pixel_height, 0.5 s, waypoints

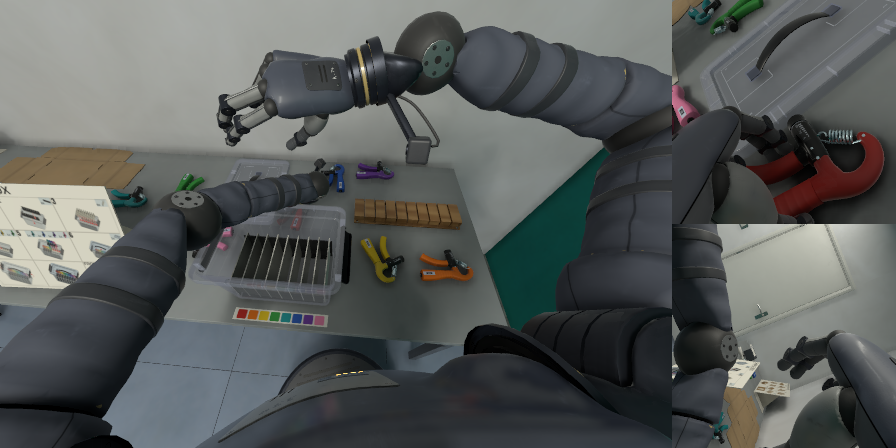R -100 184 285, -65 71 26, -73 -50 -46, 75, tips 15 2 124, 24 92 126, 7 92 125, -10 40 66, -21 39 60. L -146 605 495, 3 99 14, 97 1 -24, 54, tips 15 -11 124, 24 -80 125, 6 -79 125, -10 -40 65, -22 -39 59. Base. Camera 621, 0 81 59, 100 0 0

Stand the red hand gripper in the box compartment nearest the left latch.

R261142429502499503501t500500501i500499500m500500500r500500500l501500499 L291204051500501499483t501479498i499512499m500510498r500500495l502500496 B500500500
